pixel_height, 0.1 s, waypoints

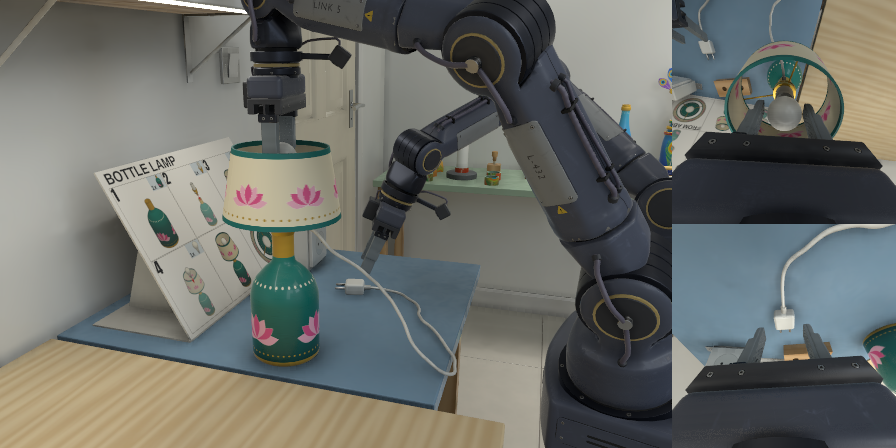R 57 375 1051, -39 92 3, -8 0 -100, 54. L -79 149 821, 0 100 0, -24 0 -97, 56. Camera 440, 0 28 96, 100 1 0

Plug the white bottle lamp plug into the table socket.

R364265053 L280162292499403501500
